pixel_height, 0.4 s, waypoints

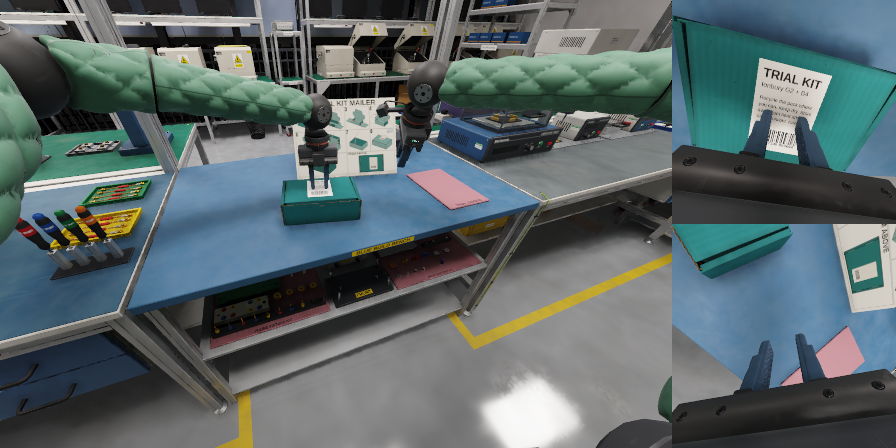R 190 275 651, -5 94 33, 6 -33 94, 30. L -52 361 651, 1 100 -5, 99 0 12, 30. Base. Head -8 38. Camera 455, 0 62 78, 100 0 0

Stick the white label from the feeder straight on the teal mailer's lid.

R401157182502499499500 L319192083506500500500 B500500500
